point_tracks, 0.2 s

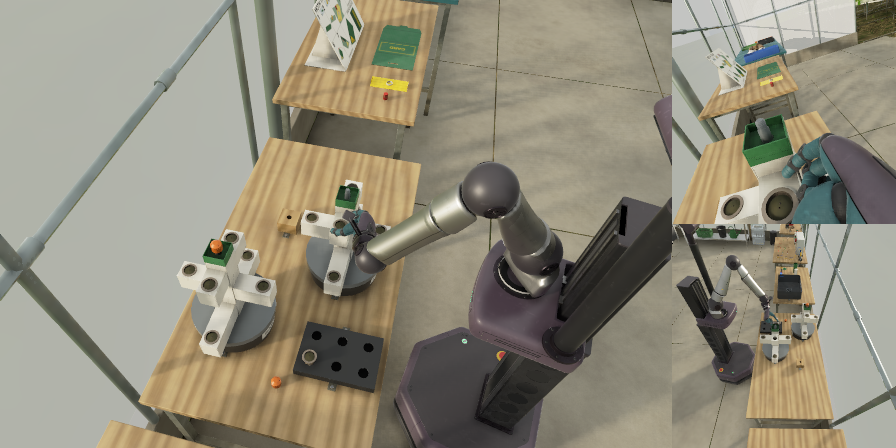R 19 -3 1317, -62 -1 78, 63 -59 50, 37, tips 15 11 124, 15 82 125, 6 44 72, -10 42 63, -22 40 56. Base. Camera 1359, 2 -63 -78
0: (371.1, 222.3, 1.223)
1: (335.2, 228.1, 1.303)
2: (348.0, 216.0, 1.331)
3: (0.015, 0.011, 0.124)
4: (0.015, 0.082, 0.125)
5: (0.006, 0.044, 0.072)
6: (-0.010, 0.042, 0.063)
7: (-0.022, 0.040, 0.056)
base: (0.000, 0.000, 0.000)

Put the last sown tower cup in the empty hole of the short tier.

0: (373.6, 220.8, 1.211)
1: (337.2, 226.8, 1.291)
2: (350.2, 214.5, 1.319)
5: (0.006, 0.044, 0.074)
6: (-0.010, 0.042, 0.064)
7: (-0.021, 0.040, 0.058)
